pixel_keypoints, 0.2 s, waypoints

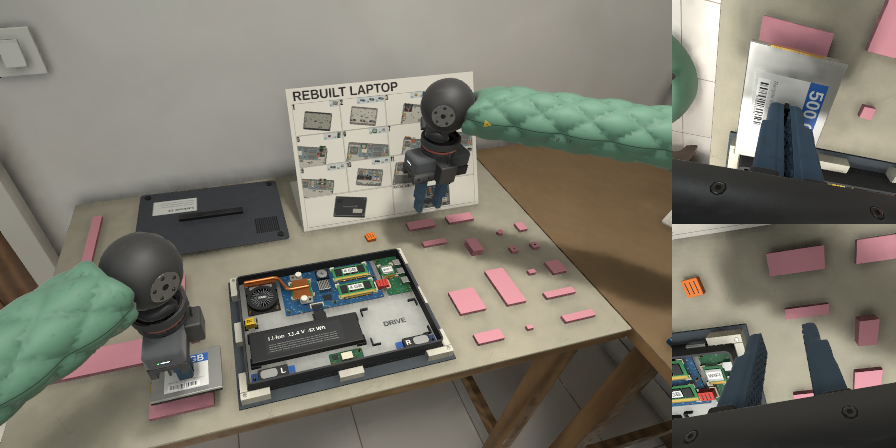R 183 -42 847, -1 75 66, 94 -21 26, 31. L -220 209 618, 0 75 66, -25 -64 72, 3. Camera 635, 1 -75 -66

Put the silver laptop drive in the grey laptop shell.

R600390501579471501601464501 L363611505379681501380697506
